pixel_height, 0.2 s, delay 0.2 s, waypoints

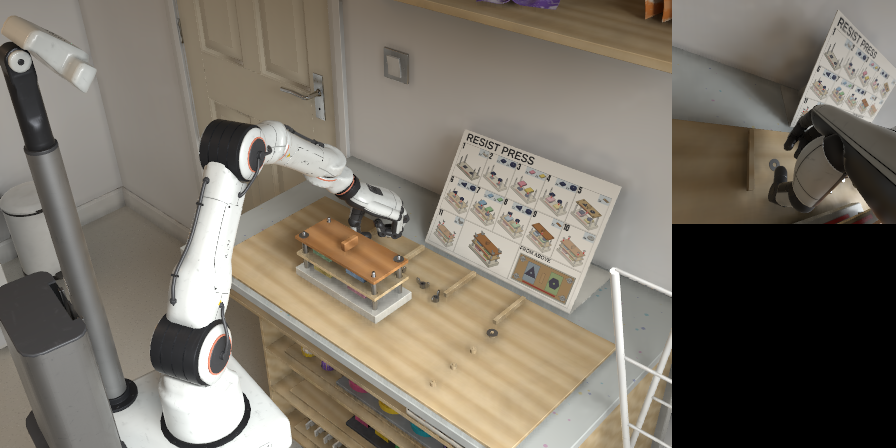R 44 1148 1624, -2 100 4, 97 1 24, 18, tips 24 39 155, 24 95 157, 9 62 105, -14 57 93, -31 55 84. Base. Camera 1185, -3 56 83, 100 5 0

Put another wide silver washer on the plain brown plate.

R377239035501498499501i500500500m500500500r500500500l501501499 B500500500
